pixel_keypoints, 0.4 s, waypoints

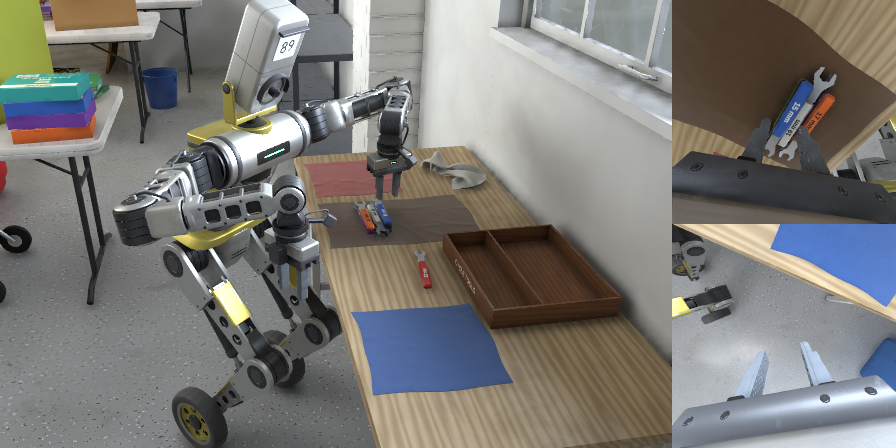R -86 129 1334, 1 88 47, 69 33 -64, 45. L 141 -84 1820, -1 84 54, -91 21 -35, 37. Base. Camera 866, 0 -89 -47

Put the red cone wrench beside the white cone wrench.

R454516500 L555380497545447488562437497 B500500500
